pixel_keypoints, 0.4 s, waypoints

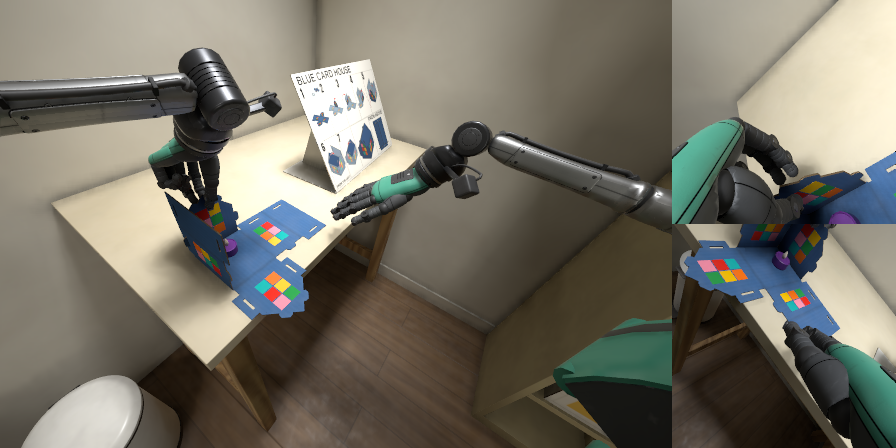R 97 11 504, -3 75 66, -98 -16 13, 30, tips 55 104 74, 27 144 97, 4 153 102, -17 144 98, -40 123 85. L -238 -44 437, -14 79 60, 83 42 -37, 16, tips 15 -31 125, 24 -62 126, 6 -62 125, -10 -40 67, -22 -39 60. Base. Camera 1229, 8 -74 -66

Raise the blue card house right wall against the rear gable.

R557431500557509501536503499t500500500i500500500m500500500r500499500l500500500 L352360498370464506364458493t500492500i500509500m500508500r500500500l500501499 B500500500
